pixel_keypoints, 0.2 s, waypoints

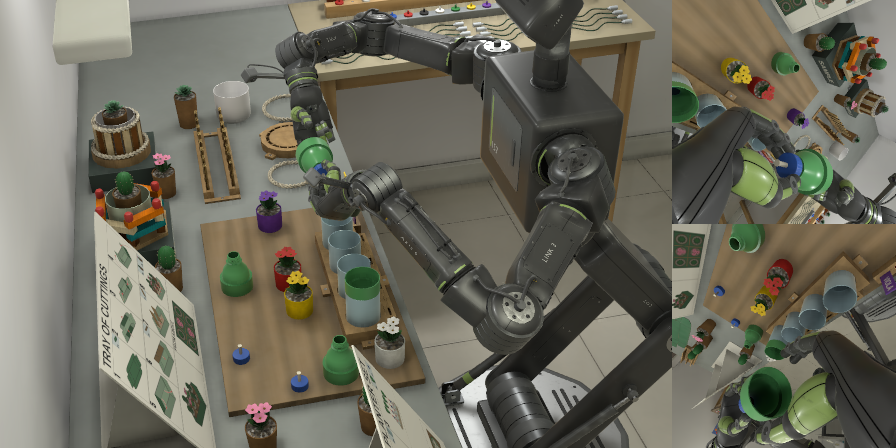R -47 -147 1883, 20 57 -80, 9 80 59, 88, tips 15 -5 125, 24 98 126, 7 98 125, -10 41 64, -21 39 59. L -25 -88 1791, -22 -57 79, 34 -81 -48, 23, tips 14 -26 124, 23 -63 125, 6 -66 125, -10 -43 56, -22 -42 51. Base. Camera 1301, -4 -81 -59

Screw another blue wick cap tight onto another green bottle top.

R464339500482346502466421499t499500500i500500500m500501500r500500501l500500500 L500482501485417502486436500t502477493i499513495m500510496r500501500l500500500 B500500500
